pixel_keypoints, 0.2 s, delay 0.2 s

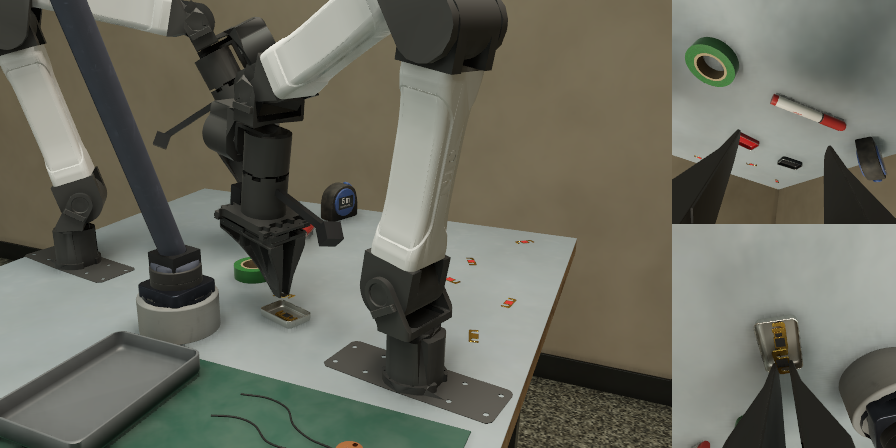R -69 80 823, -11 91 41, -68 23 -70, 11. L -142 -73 1032, 44 86 26, 0 -29 96, 75. Camera 1173, 0 -95 -31

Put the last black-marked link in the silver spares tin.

R452468500453592499437601504 L374330500414421500407441500
